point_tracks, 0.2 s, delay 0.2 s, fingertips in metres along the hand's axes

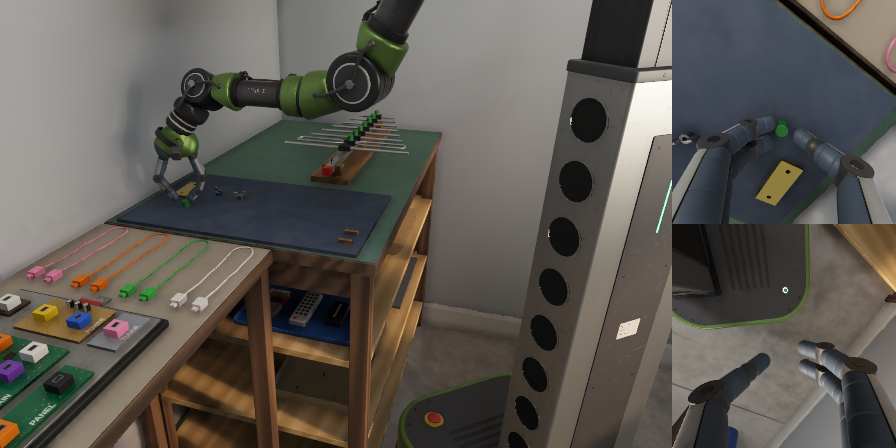R 598 194 1256, -5 85 52, -37 -50 78, 30, tips 0 -24 146, 12 23 147, -12 23 147. L -339 -68 1136, 0 91 42, -98 7 -16, 20, tips 0 19 145, 12 -18 146, -12 -18 147. Base. Camera 1260, 0 -91 -42
0: (593.8, 262.2, 1.193)
1: (586.3, 308.3, 1.236)
2: (571.2, 295.6, 1.275)
3 thumb: (0.000, -0.024, 0.146)
4 index: (0.012, 0.023, 0.147)
5 middle: (-0.012, 0.023, 0.147)
10: (175.3, 139.7, 1.086)
11: (172.9, 193.0, 1.133)
12: (191.6, 191.9, 1.139)
13 thumb: (0.000, 0.019, 0.145)
14 index: (0.012, -0.018, 0.146)
15 middle: (-0.012, -0.018, 0.147)
base: (0.000, 0.000, 0.000)

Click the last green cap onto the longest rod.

0: (593.8, 262.2, 1.193)
1: (586.3, 308.3, 1.236)
2: (571.2, 295.7, 1.275)
10: (176.2, 146.2, 1.092)
11: (173.8, 198.9, 1.139)
12: (192.4, 197.8, 1.146)
